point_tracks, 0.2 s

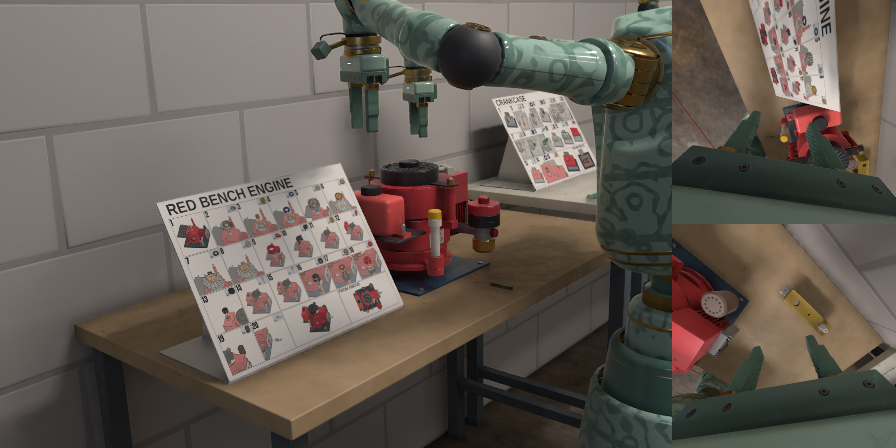R 204 -229 1863, 5 97 23, -19 -22 96, 60. L 51 -180 1353, 5 97 24, -32 -22 92, 64. Base. Camera 1263, -5 -97 -24
0: (416.3, 80.7, 1.835)
1: (422.6, 131.8, 1.825)
2: (413.0, 128.5, 1.901)
10: (360.9, 54.0, 1.324)
11: (355.2, 120.5, 1.392)
12: (372.1, 124.9, 1.314)
base: (0.000, 0.000, 0.000)

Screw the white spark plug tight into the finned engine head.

0: (417.8, 85.9, 1.854)
1: (423.3, 136.1, 1.851)
2: (415.1, 133.3, 1.913)
10: (360.9, 54.1, 1.323)
11: (355.2, 120.6, 1.391)
12: (372.1, 124.9, 1.314)
